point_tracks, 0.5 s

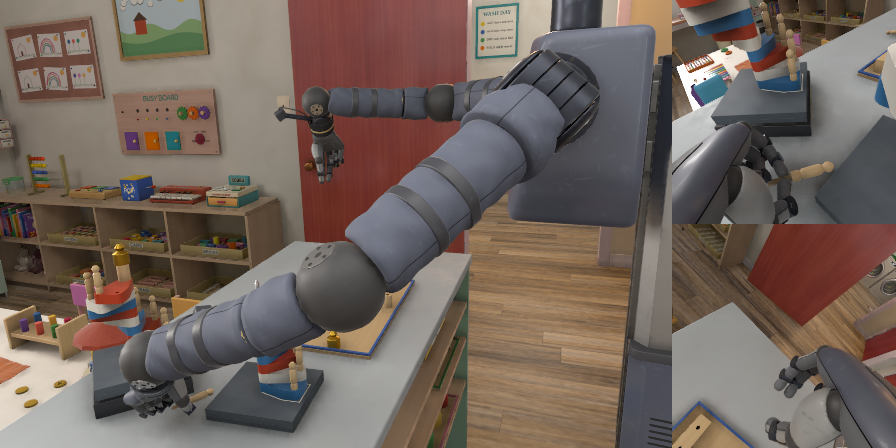R -33 -126 1442, 4 98 17, 21 -18 96, 30, tips 15 25 125, 24 70 125, 6 69 125, -10 41 65, -22 39 59. L -253 305 883, 33 78 54, 75 14 -65, 0, tips 18 -36 106, 19 -53 108, 6 -44 69, -10 -41 61, -21 -40 55. Base. Camera 541, -5 -96 -26
0: (320.9, 131.6, 1.422)
1: (320.5, 177.4, 1.418)
2: (324.8, 175.7, 1.466)
3: (0.015, 0.025, 0.125)
4: (0.024, 0.070, 0.125)
5: (0.006, 0.069, 0.125)
6: (-0.010, 0.041, 0.065)
7: (-0.022, 0.039, 0.059)
10: (144.8, 361.3, 0.818)
11: (185.8, 409.4, 0.877)
12: (179.0, 405.1, 0.890)
13: (0.018, -0.036, 0.106)
14: (0.019, -0.053, 0.108)
15: (0.006, -0.044, 0.069)
16: (-0.010, -0.041, 0.061)
17: (-0.021, -0.040, 0.055)
base: (0.000, 0.000, 0.000)

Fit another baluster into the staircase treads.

0: (321.0, 131.5, 1.421)
1: (320.6, 177.3, 1.418)
2: (324.9, 175.6, 1.466)
3: (0.015, 0.025, 0.124)
5: (0.006, 0.070, 0.125)
7: (-0.021, 0.039, 0.059)
10: (119.1, 322.5, 0.781)
11: (163.7, 375.5, 0.840)
12: (157.0, 371.4, 0.853)
13: (0.018, -0.038, 0.105)
14: (0.019, -0.051, 0.107)
